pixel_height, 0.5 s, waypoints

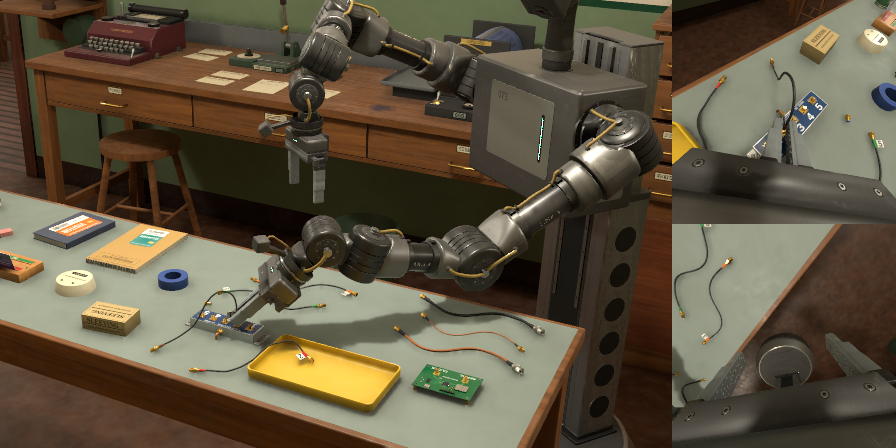R -50 697 1795, 0 100 0, -45 0 90, 110. L -161 810 1443, -73 68 -9, -12 0 99, 7. Camera 849, 1 40 92, 100 -2 0

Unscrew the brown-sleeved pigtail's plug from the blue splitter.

R305186152 L237315039501405500493
